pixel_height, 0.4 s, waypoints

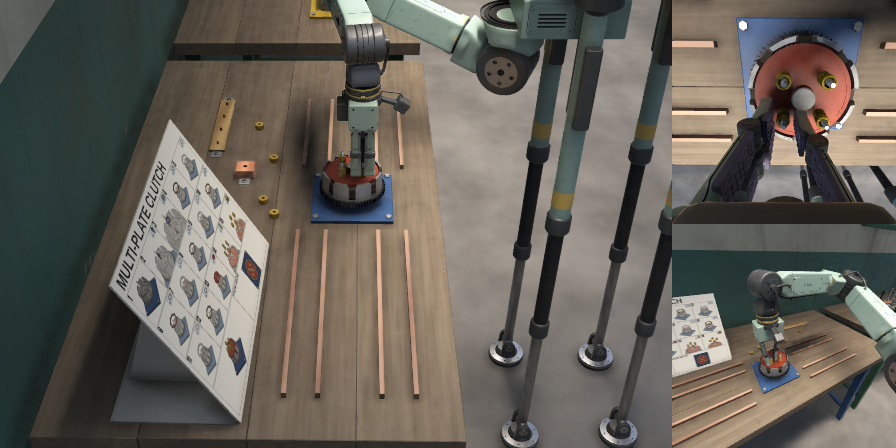R 40 951 1453, 0 100 0, 2 0 100, 19. Base. Camera 1052, -1 60 80, 100 1 0

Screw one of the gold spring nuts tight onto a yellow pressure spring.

R357149130500502500500 B500500500
